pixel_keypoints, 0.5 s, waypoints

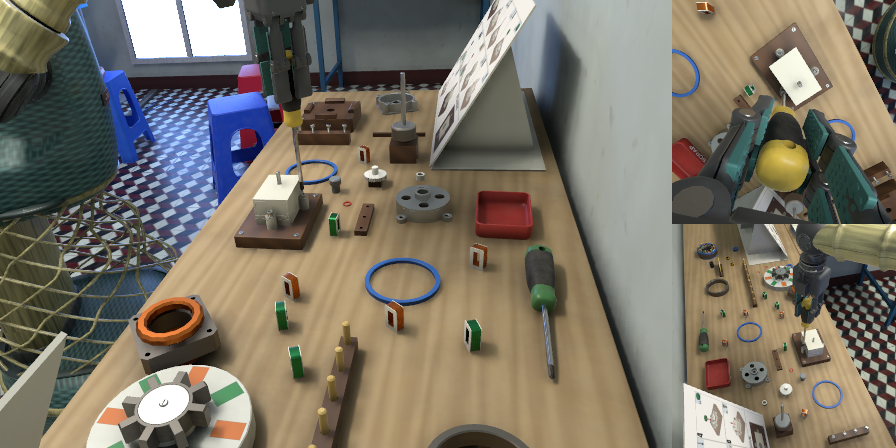R -67 -190 742, 9 85 51, -46 -42 78, 30. Camera 423, -8 -86 -51

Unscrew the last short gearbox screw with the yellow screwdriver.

R438146506441292513461280496
